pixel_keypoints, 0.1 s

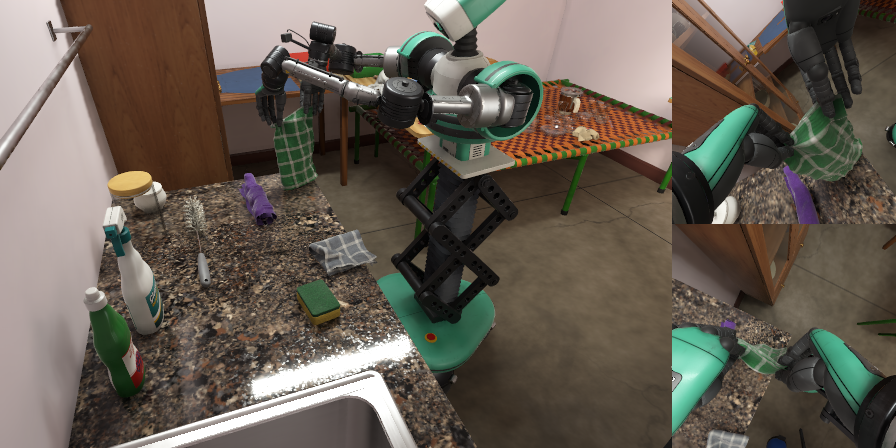R -92 -341 1294, -7 98 -17, -25 15 96, 0, tips 14 40 124, 21 50 126, 4 48 126, -12 46 122, -28 49 110. L -170 -306 1273, 1 82 58, 33 54 -77, 0, tips 15 -38 125, 22 -51 126, 4 -48 125, -13 -47 122, -28 -49 110. Base. Camera 826, -1 -82 -57

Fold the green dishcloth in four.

R472273498469326498468330498t506539478i498478489m501488493r500500500l500501500 L438283498443345498441342498t505460477i496524488m501511494r500499499l500500500 B500500500
